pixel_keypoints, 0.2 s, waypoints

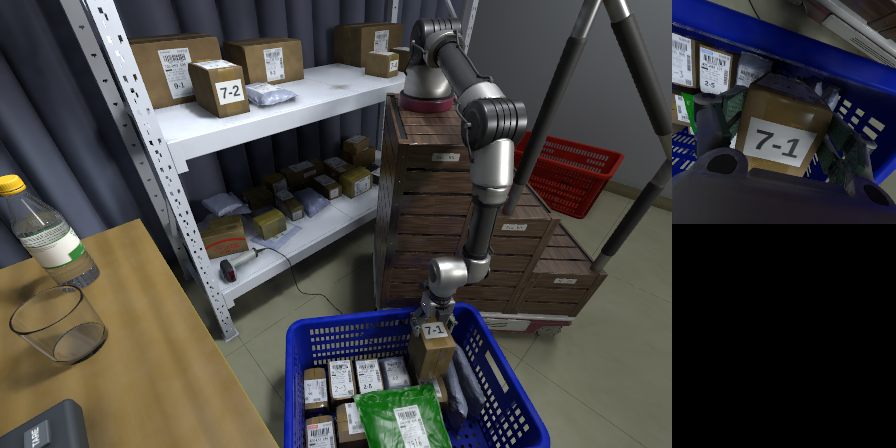R 303 328 968, 2 81 59, 99 -8 8, 93. Camera 1179, -1 -79 -61

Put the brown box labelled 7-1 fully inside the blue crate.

R600616504578654504609650503
